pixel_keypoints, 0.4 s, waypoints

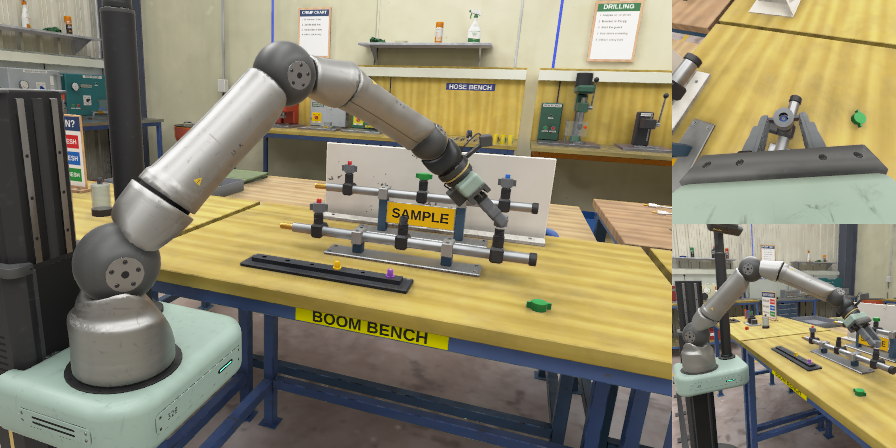R 344 -15 1057, 70 69 18, 0 25 -97, 43. Base. Camera 372, 4 -97 -25

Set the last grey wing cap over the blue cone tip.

R622436513655492499661501509 B500500500
